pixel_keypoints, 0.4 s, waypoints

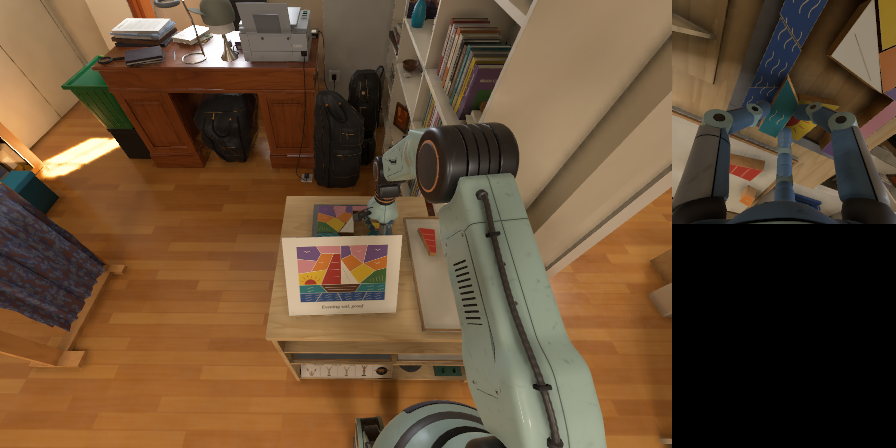R 137 23 920, 0 64 77, 2 -77 64, 29, tips 0 -26 147, 16 11 146, -19 12 146. Base. Camera 798, 0 -60 -80

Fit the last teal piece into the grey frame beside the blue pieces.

R546472502542517505541502498t500505499i502497500m499497500 B500500500
